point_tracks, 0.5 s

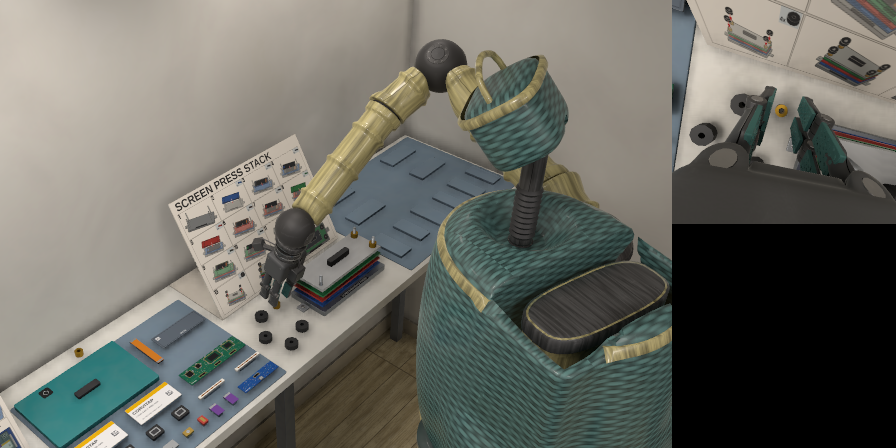R -142 158 1904, -23 64 73, 65 -45 61, 32. Base. Camera 1306, 1 -81 -59
0: (284.5, 258.8, 1.817)
1: (267.3, 295.5, 1.889)
2: (282.6, 284.5, 1.920)
base: (0.000, 0.000, 0.000)

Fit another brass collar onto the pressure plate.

0: (274.6, 251.0, 1.830)
1: (268.6, 296.3, 1.886)
2: (283.9, 285.4, 1.917)
